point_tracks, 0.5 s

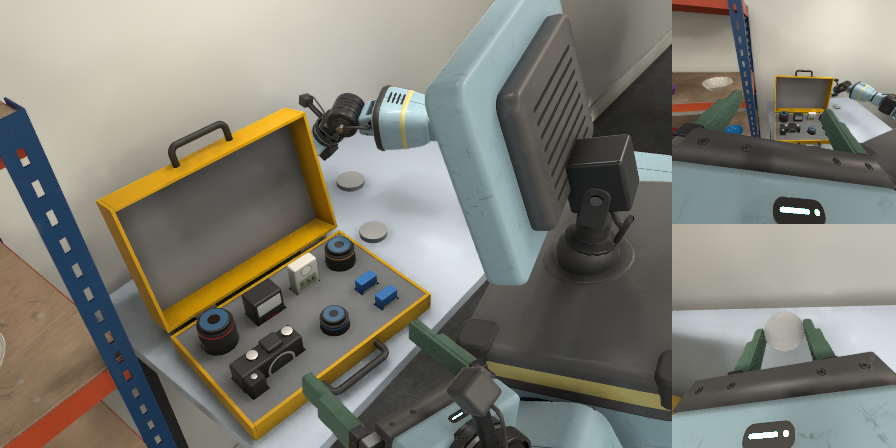R -92 -154 1536, -55 36 76, 49 -60 63, 52. L 31 122 583, -59 -41 70, 81 -30 50, 110. Base. Camera 961, -8 -76 -65
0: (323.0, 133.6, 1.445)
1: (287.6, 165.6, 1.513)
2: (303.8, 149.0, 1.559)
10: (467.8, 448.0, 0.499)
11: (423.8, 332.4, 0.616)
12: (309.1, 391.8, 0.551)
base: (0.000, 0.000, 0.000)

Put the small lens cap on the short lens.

0: (357.6, 129.8, 1.399)
1: (320.6, 162.5, 1.468)
2: (333.7, 147.7, 1.509)
10: (468.5, 447.6, 0.499)
11: (424.3, 332.2, 0.616)
12: (309.6, 391.5, 0.550)
